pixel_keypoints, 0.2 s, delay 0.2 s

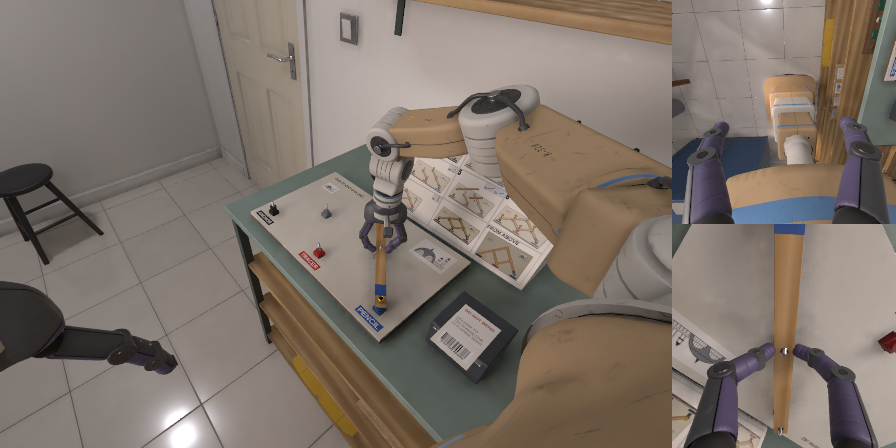R 108 58 799, 0 73 68, -99 -7 7, 18, tips 0 -17 145, 0 17 146. L -209 153 256, 0 75 67, 76 -43 48, 126, tips 0 75 146, 0 -74 147. Base. Head -40 42. Camera 637, 0 -74 -67

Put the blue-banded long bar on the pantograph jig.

R548482507548538507539536506t500514494i500478491 L123677501 B500500500 E500500
